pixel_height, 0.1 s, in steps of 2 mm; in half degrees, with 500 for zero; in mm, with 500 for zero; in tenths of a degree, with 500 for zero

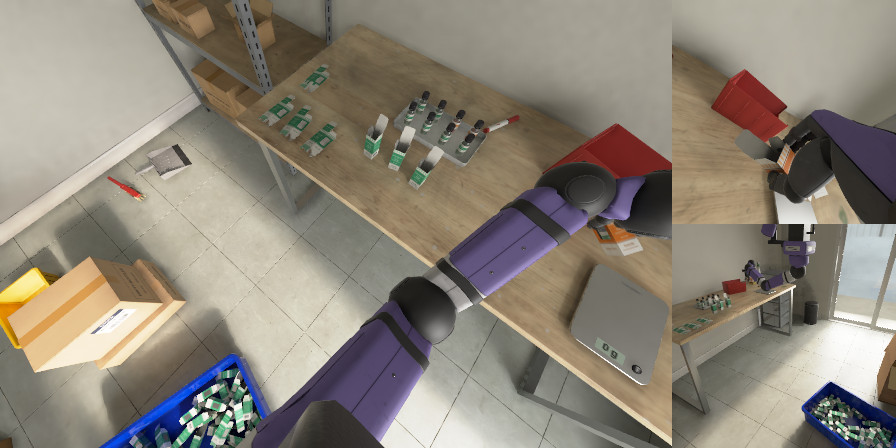R 524 401 165, 27 96 0, 91 -25 34, 28, tips 15 24 122, 21 68 123, 4 68 122, -13 67 120, -27 63 108. Base. Camera 1392, 0 93 36, 100 0 0

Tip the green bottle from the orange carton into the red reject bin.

R609217496500500500485t500509497i500494499m500498499r500499500l500500500 B527500500
